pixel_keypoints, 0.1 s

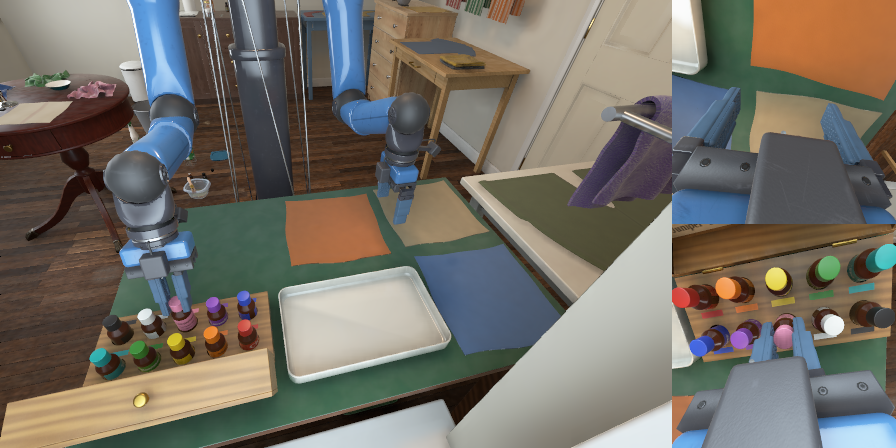R -275 138 532, 5 92 38, -97 14 -20, 21. L 132 -46 740, -3 74 67, -25 -66 71, 94. Base. Camera 569, 3 -74 -67

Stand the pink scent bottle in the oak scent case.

R323527509349618504336621512 L562405500 B500500500
